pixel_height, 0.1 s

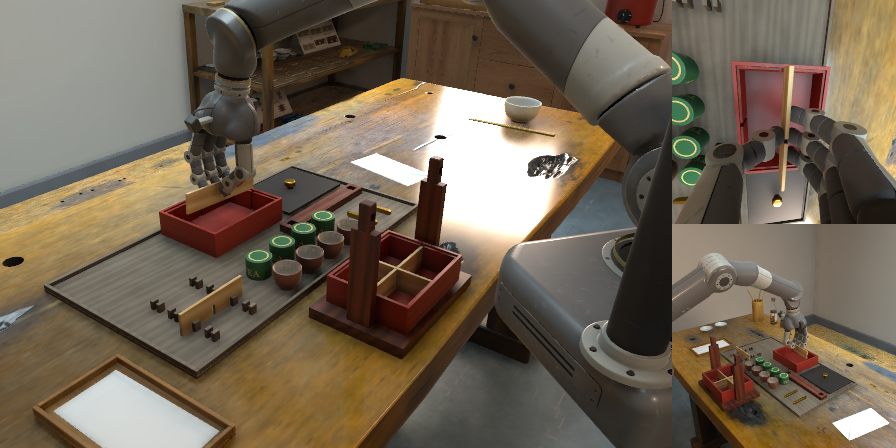R -192 465 1022, -15 99 3, -81 -14 57, 0, tips 0 -10 174, 30 12 177, 0 11 177, -30 11 178. Base. Camera 567, 2 47 88, 100 -4 0

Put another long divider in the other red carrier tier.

R222184099500500501500t500526485i500484493m500483493r500483492 B500500500
